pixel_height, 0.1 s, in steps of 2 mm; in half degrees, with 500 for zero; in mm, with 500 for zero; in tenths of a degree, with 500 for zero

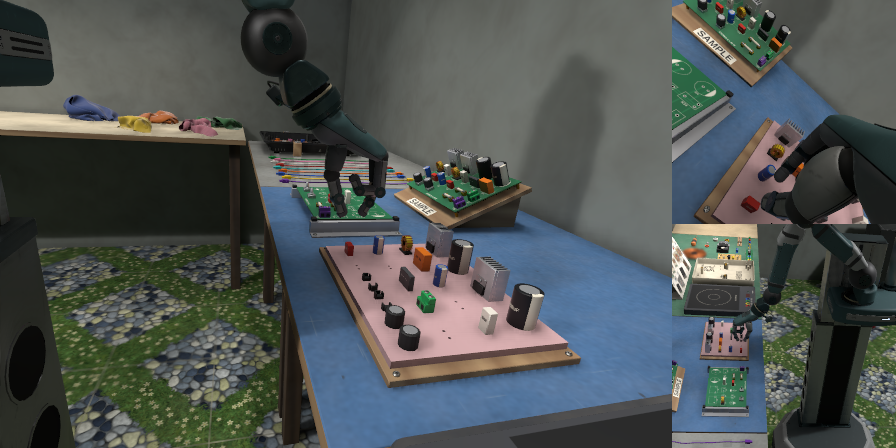R 37 156 530, 2 100 3, 98 -2 21, 6, tips 15 31 125, 15 62 125, 6 44 74. Base. Camera 1044, 3 33 94, 100 -8 0

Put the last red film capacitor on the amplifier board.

R351212440500500500501t500500500i500501500m500500500 B500500500
